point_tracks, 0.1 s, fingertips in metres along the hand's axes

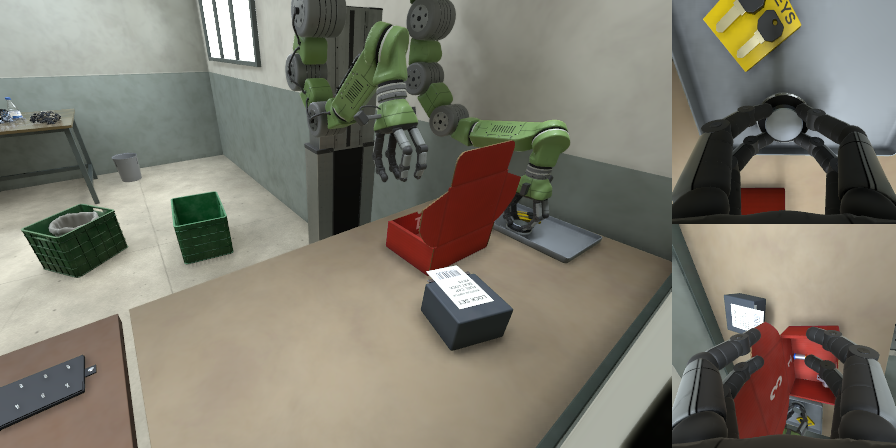R 139 -108 666, 15 97 20, -43 -12 90, 50, tips 19 -33 146, 18 33 146, -18 33 146, -18 -33 146. L 557 -4 932, -1 87 50, 52 43 -74, 25, tips 19 20 146, 18 -21 146, -18 -20 145, -18 20 145. Base. Camera 488, 1 -87 -50
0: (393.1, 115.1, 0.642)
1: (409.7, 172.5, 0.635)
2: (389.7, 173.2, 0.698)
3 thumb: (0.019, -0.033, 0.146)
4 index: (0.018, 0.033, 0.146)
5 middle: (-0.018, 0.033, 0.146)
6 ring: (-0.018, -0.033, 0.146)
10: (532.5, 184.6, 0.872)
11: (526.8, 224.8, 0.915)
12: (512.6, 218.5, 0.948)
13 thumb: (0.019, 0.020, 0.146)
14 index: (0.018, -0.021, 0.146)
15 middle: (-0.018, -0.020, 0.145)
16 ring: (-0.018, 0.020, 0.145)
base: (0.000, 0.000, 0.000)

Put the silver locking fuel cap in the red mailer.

0: (393.1, 115.2, 0.641)
1: (409.8, 172.7, 0.634)
2: (389.7, 173.4, 0.698)
6 ring: (-0.018, -0.034, 0.146)
10: (532.7, 183.3, 0.870)
11: (524.6, 222.5, 0.919)
12: (515.1, 218.3, 0.941)
13 thumb: (0.018, 0.008, 0.142)
14 index: (0.018, -0.005, 0.140)
15 middle: (-0.018, -0.007, 0.141)
16 ring: (-0.018, 0.007, 0.141)
